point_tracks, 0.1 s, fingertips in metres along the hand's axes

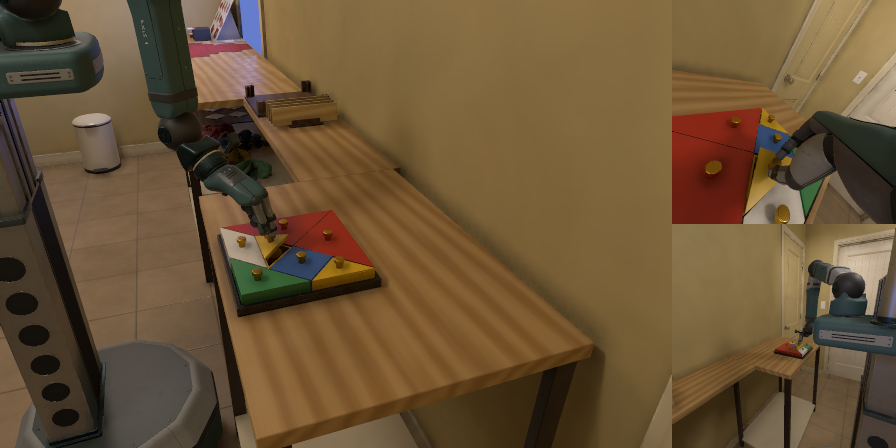R -128 12 921, 32 82 48, 66 17 -73, 4, tips 15 32 124, 16 59 125, 6 44 63. Base. Camera 532, -1 -88 -48
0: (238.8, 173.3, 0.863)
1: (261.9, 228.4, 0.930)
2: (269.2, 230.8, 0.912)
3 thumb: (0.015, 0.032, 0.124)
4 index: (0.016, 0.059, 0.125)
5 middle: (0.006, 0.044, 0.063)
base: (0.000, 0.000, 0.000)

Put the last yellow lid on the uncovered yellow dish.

0: (240.9, 174.2, 0.863)
1: (263.0, 229.2, 0.930)
2: (269.1, 231.5, 0.916)
3 thumb: (0.017, 0.042, 0.121)
4 index: (0.018, 0.049, 0.122)
5 middle: (0.006, 0.045, 0.062)
